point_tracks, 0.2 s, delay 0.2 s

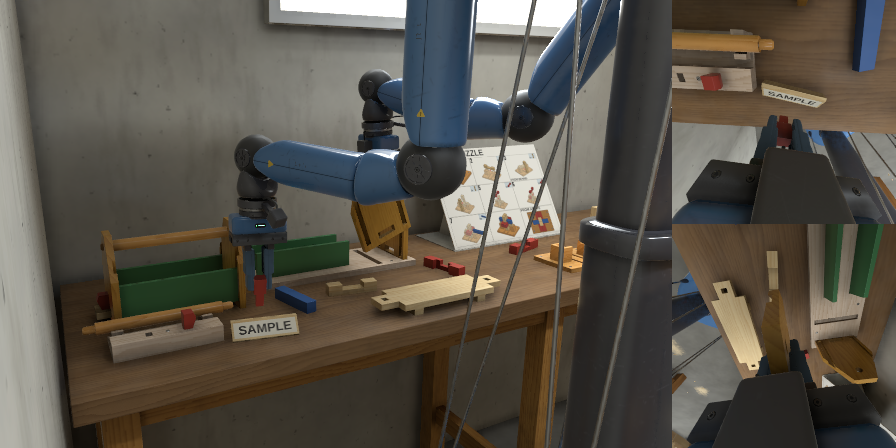R 99 -77 1253, 6 96 28, -49 -21 85, 18. L -139 103 1004, -1 98 20, 95 -5 32, 21. Base. Camera 457, 0 -97 -24
0: (377.1, 134.8, 1.220)
1: (384.1, 190.0, 1.237)
2: (374.6, 187.3, 1.270)
10: (256.5, 214.7, 0.980)
11: (268.8, 279.5, 1.011)
12: (246.3, 281.5, 0.998)
base: (0.000, 0.000, 0.000)

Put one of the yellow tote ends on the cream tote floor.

0: (368.2, 137.6, 1.178)
1: (376.6, 194.2, 1.193)
2: (368.0, 194.3, 1.203)
10: (281.3, 212.3, 1.000)
11: (290.0, 274.6, 1.035)
12: (281.5, 277.5, 1.021)
